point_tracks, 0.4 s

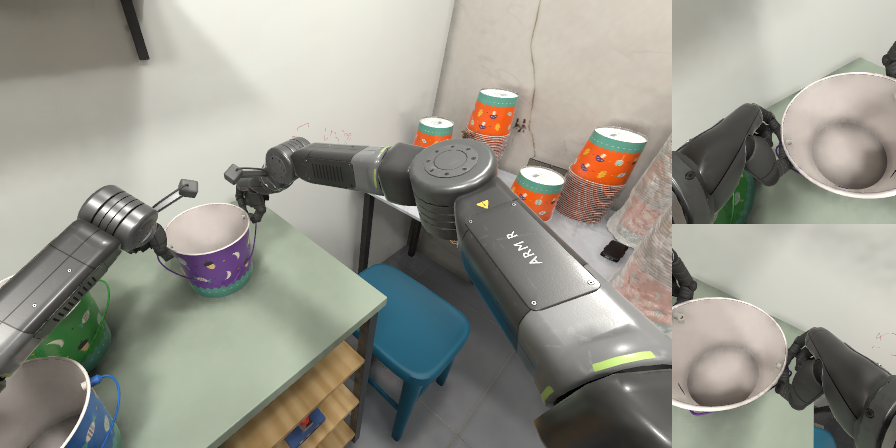R -202 -13 735, -23 81 54, -62 -55 56, 0, tips 16 36 106, 19 56 108, 6 45 63, -10 43 56, -22 42 51. L -343 56 647, 7 65 75, 69 52 -51, 0, tips 16 -36 105, 19 -56 108, 6 -45 63, -10 -43 56, -22 -42 51. Base. Camera 566, 1 -79 -61
0: (251.7, 170.3, 0.670)
1: (249.0, 219.6, 0.729)
2: (244.9, 214.8, 0.741)
3: (0.016, 0.036, 0.106)
4: (0.019, 0.056, 0.108)
5: (0.006, 0.045, 0.063)
6: (-0.010, 0.043, 0.056)
7: (-0.022, 0.042, 0.051)
10: (132.3, 210.4, 0.556)
11: (167.2, 253.7, 0.642)
12: (163.1, 248.2, 0.652)
13: (0.016, -0.036, 0.105)
14: (0.019, -0.056, 0.108)
15: (0.006, -0.045, 0.063)
16: (-0.010, -0.043, 0.056)
17: (-0.022, -0.042, 0.051)
base: (0.000, 0.000, 0.000)

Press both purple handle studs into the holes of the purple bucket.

0: (251.7, 170.8, 0.670)
1: (249.0, 220.1, 0.730)
2: (244.8, 215.3, 0.741)
3: (0.017, 0.038, 0.105)
4: (0.019, 0.054, 0.106)
6: (-0.010, 0.042, 0.056)
7: (-0.021, 0.042, 0.051)
10: (133.0, 210.9, 0.556)
11: (168.0, 254.2, 0.641)
12: (163.8, 248.5, 0.652)
13: (0.017, -0.038, 0.104)
14: (0.019, -0.054, 0.106)
15: (0.006, -0.044, 0.063)
